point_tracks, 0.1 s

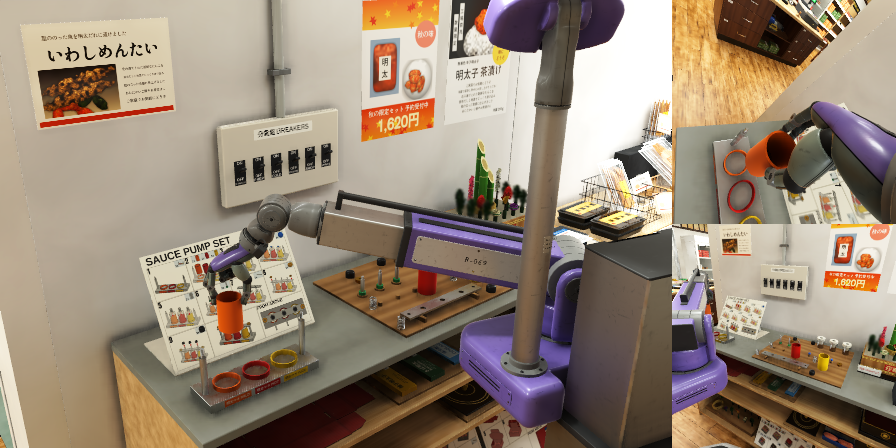R -239 165 1477, 1 93 36, -99 -3 12, 48, tips 15 14 122, 24 77 123, 6 76 123, -8 28 64, -17 31 56. Base. Camera 925, 0 -93 -36
0: (223.3, 247.6, 1.434)
1: (242.4, 297.9, 1.473)
2: (212.6, 296.5, 1.481)
3: (0.015, 0.014, 0.122)
4: (0.024, 0.077, 0.123)
5: (0.006, 0.076, 0.123)
6: (-0.008, 0.028, 0.064)
7: (-0.017, 0.031, 0.056)
base: (0.000, 0.000, 0.000)

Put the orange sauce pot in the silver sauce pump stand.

0: (219.9, 255.0, 1.432)
1: (235.5, 305.1, 1.472)
2: (212.3, 303.8, 1.478)
3: (0.017, 0.042, 0.115)
4: (0.023, 0.061, 0.121)
5: (0.006, 0.061, 0.118)
6: (-0.008, 0.028, 0.063)
7: (-0.016, 0.031, 0.057)
